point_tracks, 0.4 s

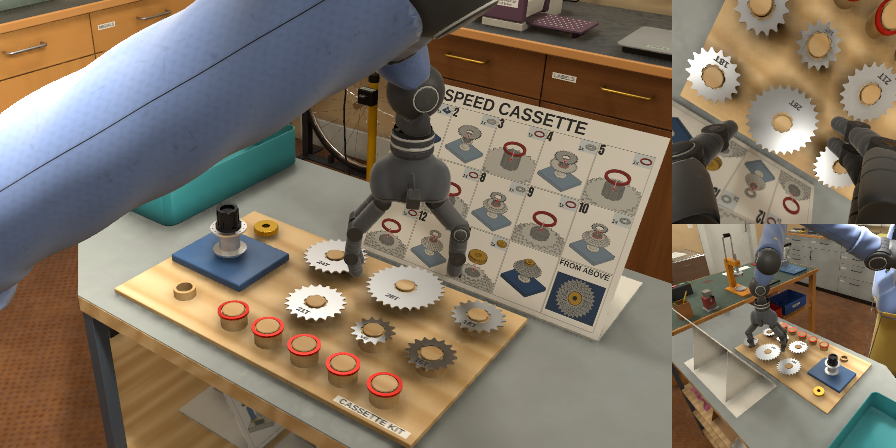R 102 56 1156, -1 88 48, -100 -5 7, 122, tips 0 -73 177, 15 71 178, -15 71 178. Base. Camera 691, 1 -87 -49
0: (408.6, 187.8, 1.099)
1: (452.6, 263.6, 1.151)
2: (356.1, 258.5, 1.161)
3: (0.000, -0.073, 0.177)
4: (0.015, 0.071, 0.178)
5: (-0.015, 0.071, 0.178)
base: (0.000, 0.000, 0.000)

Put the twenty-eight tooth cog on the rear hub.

0: (409.4, 200.3, 1.109)
1: (453.2, 274.9, 1.161)
2: (357.3, 269.7, 1.171)
